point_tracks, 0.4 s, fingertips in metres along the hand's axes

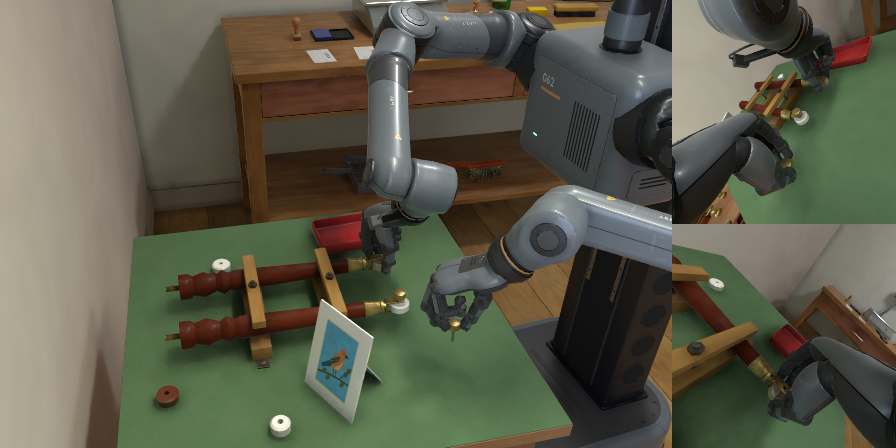R 75 58 1130, -1 84 55, -44 -50 75, 27, tips 17 20 124, 25 64 125, 6 64 126, -13 41 66. L 175 140 943, 0 84 55, 94 18 -27, 11, tips 17 -33 123, 25 -61 125, 6 -60 124, -14 -43 56. Base. Camera 1422, 0 -83 -55
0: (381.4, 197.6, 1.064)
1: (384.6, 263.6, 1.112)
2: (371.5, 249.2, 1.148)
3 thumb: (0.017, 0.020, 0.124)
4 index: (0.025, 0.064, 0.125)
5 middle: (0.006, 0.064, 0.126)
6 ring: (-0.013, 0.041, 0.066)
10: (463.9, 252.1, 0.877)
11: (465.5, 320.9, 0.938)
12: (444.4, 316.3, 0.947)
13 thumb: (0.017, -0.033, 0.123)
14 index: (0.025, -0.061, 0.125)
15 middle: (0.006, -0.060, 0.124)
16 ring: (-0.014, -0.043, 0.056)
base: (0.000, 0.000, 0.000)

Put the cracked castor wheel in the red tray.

0: (394.2, 196.1, 1.068)
1: (394.4, 259.3, 1.122)
2: (385.9, 250.0, 1.145)
3 thumb: (0.018, 0.037, 0.120)
4 index: (0.025, 0.058, 0.123)
5 middle: (0.006, 0.056, 0.122)
6 ring: (-0.013, 0.041, 0.063)
10: (463.9, 251.9, 0.877)
11: (461.7, 320.0, 0.940)
12: (448.1, 317.0, 0.945)
13 thumb: (0.019, -0.043, 0.120)
14 index: (0.024, -0.054, 0.123)
15 middle: (0.006, -0.056, 0.122)
16 ring: (-0.013, -0.042, 0.056)
